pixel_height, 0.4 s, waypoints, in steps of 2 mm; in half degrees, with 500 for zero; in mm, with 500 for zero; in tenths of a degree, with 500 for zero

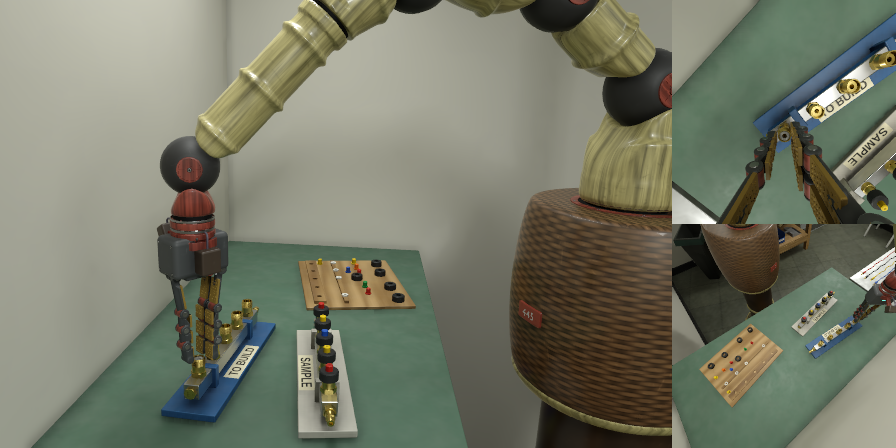R -199 395 791, 1 100 0, 70 -1 72, 20. Base. Camera 1333, 1 24 97, 100 -3 0

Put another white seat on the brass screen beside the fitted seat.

R213324479499503500500 B500500500
